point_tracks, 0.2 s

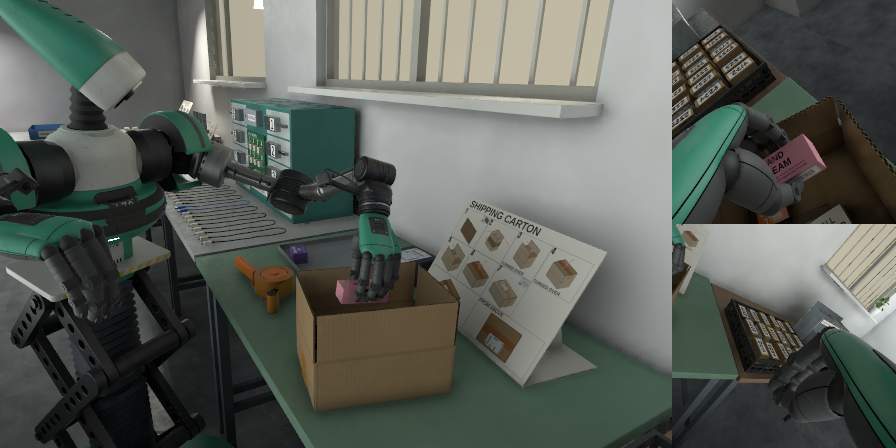R -264 89 518, 41 88 24, 90 -36 -23, 0, tips 13 43 123, 22 50 125, 3 50 126, -13 51 122, -27 53 109. L 40 117 822, -23 93 30, -23 -35 91, 31, tips 15 -24 124, 21 -70 125, 4 -70 125, -12 -68 122, -27 -68 110. Base. Camera 574, 1 -95 -31
0: (45.3, 208.0, 0.489)
1: (97.6, 303.7, 0.520)
2: (111.4, 298.1, 0.515)
3: (0.013, 0.043, 0.123)
4: (0.022, 0.050, 0.125)
5: (0.003, 0.050, 0.126)
6: (-0.013, 0.051, 0.122)
7: (-0.027, 0.053, 0.109)
10: (373.7, 226.2, 0.786)
11: (352.9, 280.5, 0.845)
12: (360.7, 294.1, 0.799)
13: (0.015, -0.024, 0.124)
14: (0.021, -0.070, 0.125)
15: (0.004, -0.070, 0.125)
16: (-0.012, -0.068, 0.122)
17: (-0.027, -0.068, 0.110)
base: (0.000, 0.000, 0.000)

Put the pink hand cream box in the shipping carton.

0: (45.8, 207.2, 0.490)
1: (98.0, 302.8, 0.521)
2: (111.8, 297.2, 0.516)
3: (0.014, 0.044, 0.122)
4: (0.022, 0.048, 0.124)
5: (0.003, 0.049, 0.125)
6: (-0.012, 0.051, 0.121)
10: (372.5, 256.1, 0.802)
11: (353.4, 309.9, 0.853)
12: (358.9, 320.3, 0.819)
13: (0.015, -0.040, 0.120)
14: (0.021, -0.061, 0.123)
15: (0.004, -0.067, 0.124)
16: (-0.012, -0.065, 0.121)
